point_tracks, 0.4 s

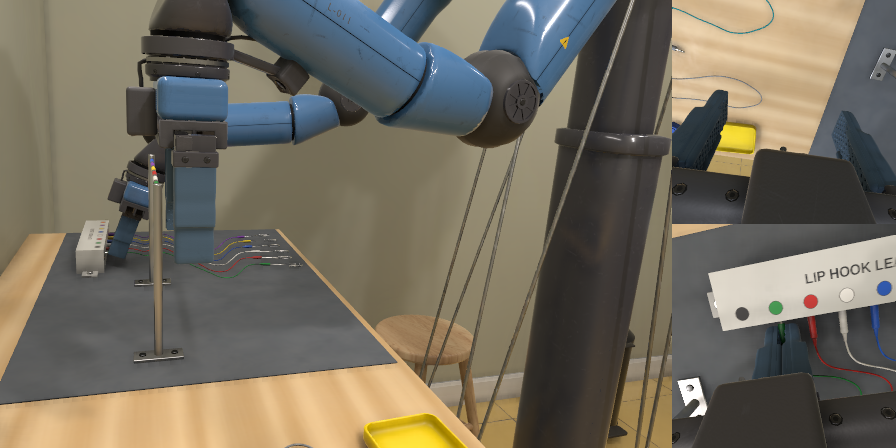R -376 43 982, -38 92 10, -32 -23 92, 5. L -124 5 472, -6 97 23, -33 -24 91, 94. Base. Camera 319, 6 -97 -23
0: (142.2, 183.7, 0.970)
1: (117.7, 249.7, 0.970)
2: (118.1, 245.9, 0.993)
10: (187.2, 81.0, 0.445)
11: (180.9, 214.0, 0.525)
12: (193.6, 248.0, 0.420)
base: (0.000, 0.000, 0.000)

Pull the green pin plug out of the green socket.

0: (153.6, 185.6, 0.977)
1: (129.6, 250.9, 0.980)
2: (129.7, 247.8, 0.998)
10: (189.4, 80.0, 0.445)
11: (182.5, 213.1, 0.525)
12: (195.7, 246.9, 0.420)
